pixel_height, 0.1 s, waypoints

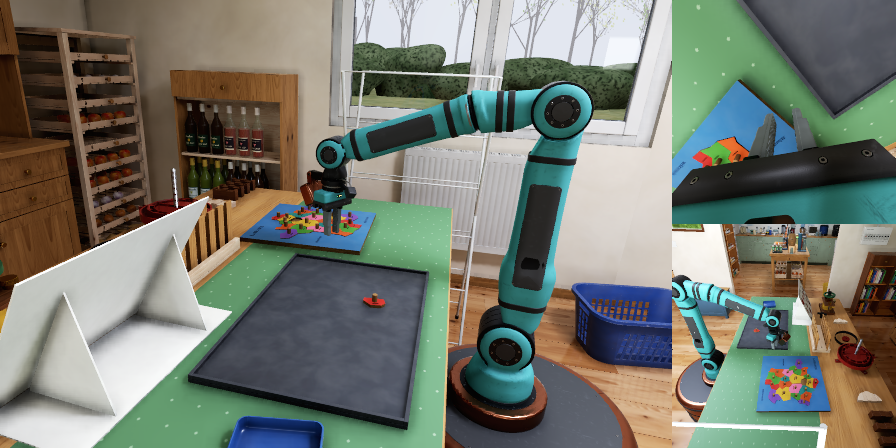R 3 445 1201, 0 100 0, -69 0 -73, 24. Camera 527, 1 33 94, 100 -4 0

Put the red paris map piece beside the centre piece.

R344242084500525500500
